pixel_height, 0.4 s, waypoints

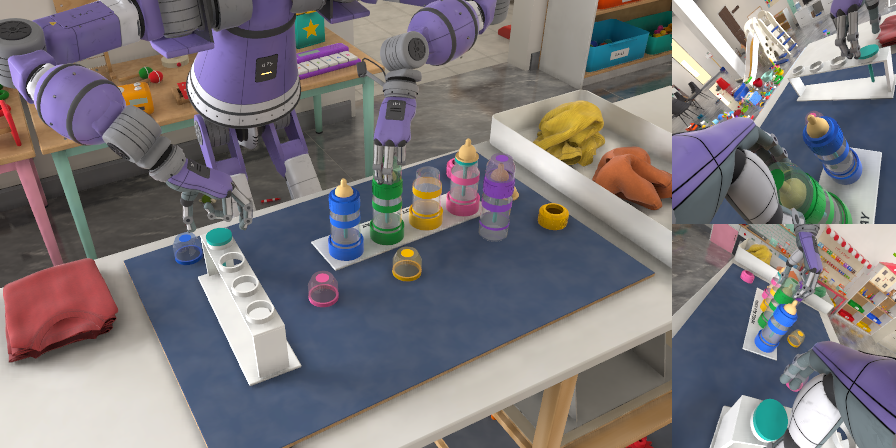R -237 689 971, 0 100 0, 99 0 12, 75, tips 15 2 124, 24 92 126, 7 92 126, -10 40 66. L 71 673 1102, 0 100 -1, 21 1 98, 46, tips 14 -13 124, 24 -74 125, 6 -74 124, -10 -43 56. Base. Camera 841, -2 58 81, 100 4 0

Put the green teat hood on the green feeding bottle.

R216222153500500500501t499500500i500500500m500500500r500500500 L387168170502500500485t504457488i498521495m500519494r500500500 B500500500
